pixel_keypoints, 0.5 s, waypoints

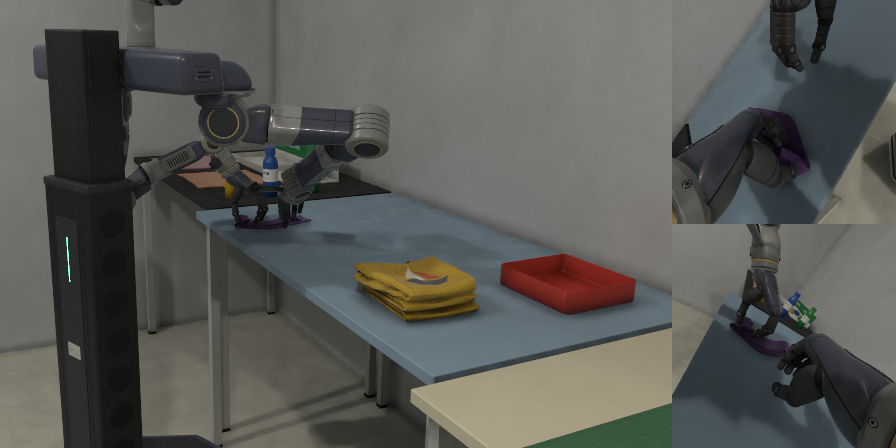R -139 -13 2071, -8 77 63, -13 -64 76, 20, tips 15 30 125, 21 64 125, 4 65 125, -13 65 122, -28 67 109. L -252 -14 2190, -8 96 25, -100 -7 -3, 36, tips 15 -21 124, 21 -72 126, 4 -72 125, -12 -73 121, -28 -74 109. Base. Camera 564, 2 -97 -25

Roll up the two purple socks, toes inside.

R450438500448499498447483501t500500500i500500500m500500500r500500499l500500500 L409431500395491500418494500t500500500m500500500r500500500l500500500 B500500500
